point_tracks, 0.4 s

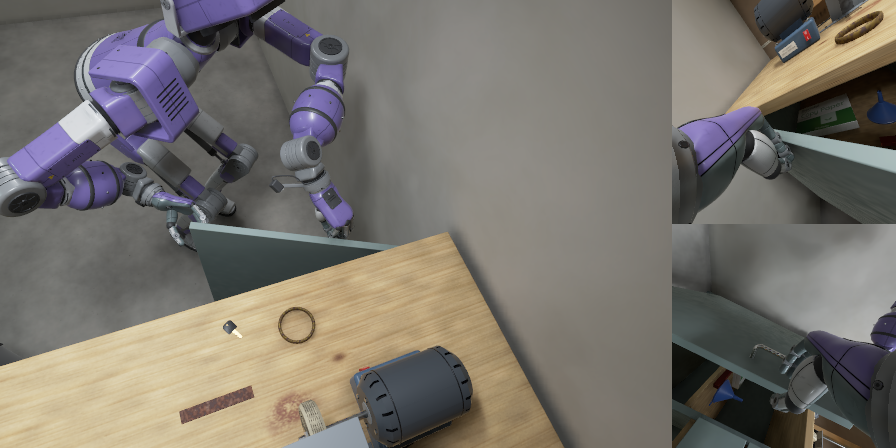R -383 38 1137, 33 92 -22, 92 -26 29, 34, tips 15 23 124, 21 71 125, 4 71 125, -13 72 122. L -9 29 1039, -1 58 82, -74 -56 39, 0, tips 13 -40 124, 22 -48 125, 4 -50 125, -12 -51 122. Camera 1712, 13 -48 -87
0: (178.1, 196.3, 1.163)
1: (179.0, 240.3, 1.129)
2: (199.8, 234.8, 1.145)
3: (0.015, 0.023, 0.124)
4: (0.021, 0.071, 0.125)
5: (0.004, 0.071, 0.125)
6: (-0.013, 0.072, 0.122)
10: (331.2, 204.3, 0.941)
11: (328.2, 232.5, 1.043)
12: (334.3, 237.2, 1.035)
13: (0.013, -0.040, 0.124)
14: (0.022, -0.048, 0.125)
15: (0.004, -0.050, 0.125)
16: (-0.012, -0.051, 0.122)

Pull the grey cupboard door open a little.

0: (198.4, 182.8, 1.187)
1: (200.5, 225.6, 1.154)
2: (220.6, 220.1, 1.169)
3: (0.015, 0.023, 0.125)
10: (333.4, 195.7, 0.915)
11: (330.1, 225.5, 1.017)
12: (336.2, 230.4, 1.009)
13: (0.014, -0.043, 0.123)
14: (0.022, -0.050, 0.125)
15: (0.004, -0.049, 0.125)
16: (-0.012, -0.052, 0.122)
